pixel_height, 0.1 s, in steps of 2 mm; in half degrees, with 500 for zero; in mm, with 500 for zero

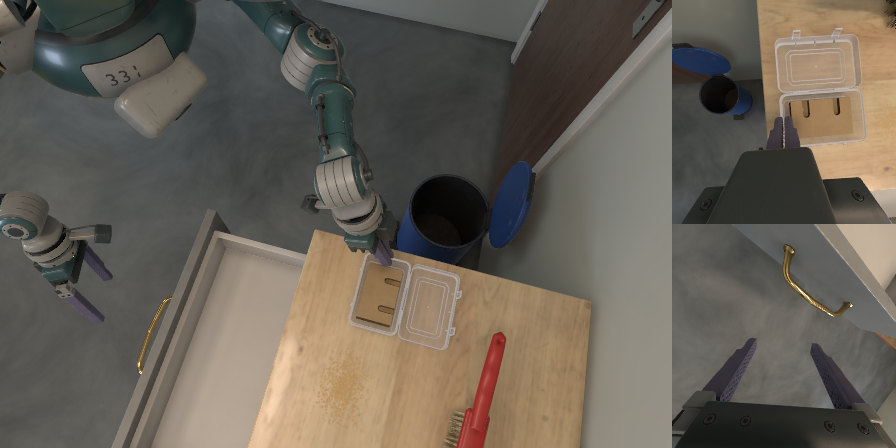R -437 837 172, 11 94 -32, 15 -34 -93, 80. L 84 742 218, 34 93 -16, -26 -7 -96, 2. Camera 1643, 0 94 35, 100 0 0

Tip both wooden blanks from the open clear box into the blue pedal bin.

L385255451500500500498
